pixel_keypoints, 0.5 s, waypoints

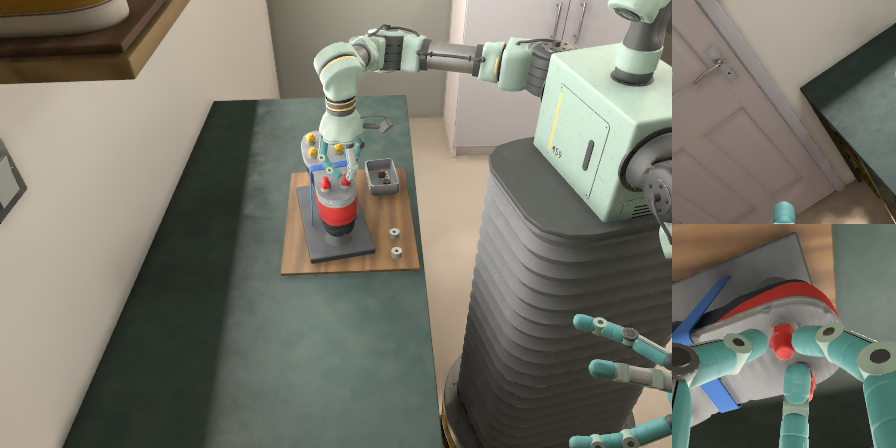R 19 -115 1193, 6 76 65, -65 53 -55, 20, tips 0 -21 147, 17 5 146, -6 14 144. L 287 175 625, -96 -8 29, 27 -63 73, 142, tips 0 82 147, 71 -41 147, -71 -41 147. Base. Camera 927, -6 -76 -65

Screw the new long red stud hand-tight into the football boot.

R505346499515411501502426497t500500500i502506501m488497503 L864754500 B500500500
